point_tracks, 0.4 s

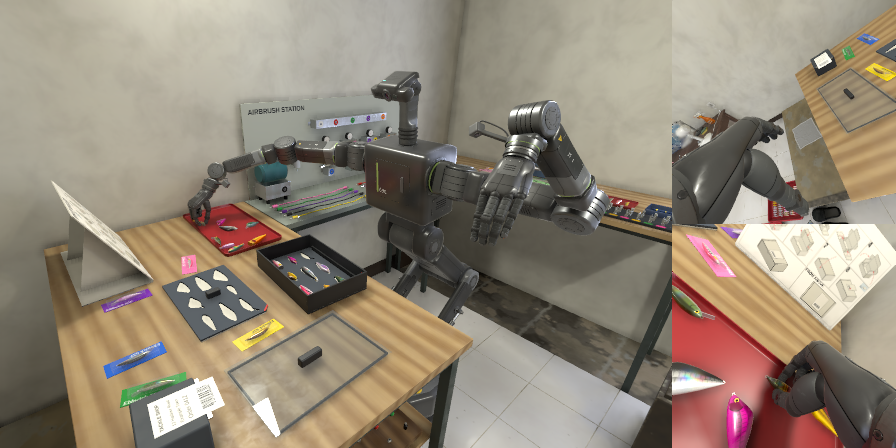R -560 -7 1506, 0 91 41, -72 28 -64, 3, tips 15 32 124, 16 58 125, 6 43 71, -10 40 62, -21 39 56. L 303 6 712, 0 91 41, 65 -31 69, 96, tips 15 12 123, 21 -106 124, 4 -106 125, -13 -107 122, -28 -104 102. Base. Camera 625, 0 -91 -41
0: (196.7, 194.3, 1.457)
1: (203.8, 220.6, 1.514)
2: (198.5, 222.2, 1.499)
3: (0.015, 0.032, 0.124)
4: (0.016, 0.058, 0.125)
5: (0.006, 0.043, 0.071)
6: (-0.010, 0.040, 0.062)
7: (-0.021, 0.039, 0.056)
10: (499.4, 166.7, 0.664)
11: (497.9, 217.3, 0.753)
12: (476.9, 235.7, 0.672)
13: (0.015, 0.012, 0.123)
14: (0.021, -0.106, 0.124)
15: (0.004, -0.106, 0.125)
16: (-0.013, -0.107, 0.122)
17: (-0.028, -0.104, 0.102)
base: (0.000, 0.000, 0.000)

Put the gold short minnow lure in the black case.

0: (194.6, 181.1, 1.434)
1: (201.5, 208.5, 1.489)
2: (196.9, 209.8, 1.476)
3: (0.016, 0.041, 0.122)
4: (0.017, 0.051, 0.122)
5: (0.006, 0.044, 0.066)
6: (-0.010, 0.040, 0.058)
7: (-0.021, 0.040, 0.053)
10: (499.1, 166.7, 0.664)
11: (497.7, 217.3, 0.753)
12: (476.6, 235.7, 0.672)
